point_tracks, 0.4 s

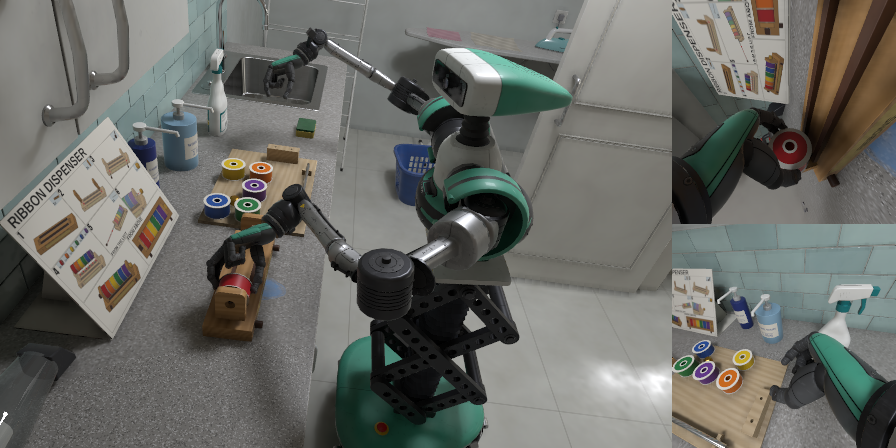R -183 -404 1542, -12 99 -7, -99 -13 -4, 22, tips 15 21 125, 15 73 125, 6 43 74, -10 40 66, -21 39 60. L -207 126 1028, -11 93 -34, 99 13 4, 62, tips 15 -9 125, 24 -87 125, 6 -86 125, -10 -43 56, -22 -42 51. Base. Camera 1725, 13 -80 -59
0: (281.1, 55.3, 1.550)
1: (282.9, 93.7, 1.543)
2: (269.3, 91.8, 1.541)
3: (0.015, 0.021, 0.125)
4: (0.015, 0.073, 0.125)
5: (0.006, 0.043, 0.074)
6: (-0.010, 0.040, 0.066)
7: (-0.021, 0.039, 0.060)
10: (244.6, 229.3, 1.069)
11: (254.5, 286.3, 1.030)
12: (214.9, 281.3, 1.026)
13: (0.015, -0.009, 0.125)
14: (0.024, -0.087, 0.125)
15: (0.006, -0.086, 0.125)
16: (-0.010, -0.043, 0.056)
17: (-0.022, -0.042, 0.051)
base: (0.000, 0.000, 0.000)

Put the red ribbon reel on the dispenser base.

0: (281.2, 55.3, 1.550)
1: (282.9, 93.7, 1.543)
2: (269.3, 91.8, 1.541)
3: (0.015, 0.020, 0.124)
4: (0.015, 0.072, 0.125)
10: (244.6, 231.5, 1.070)
11: (250.8, 288.0, 1.030)
12: (218.6, 284.0, 1.027)
13: (0.016, -0.036, 0.120)
14: (0.022, -0.072, 0.124)
15: (0.006, -0.073, 0.123)
16: (-0.010, -0.044, 0.055)
17: (-0.021, -0.041, 0.051)
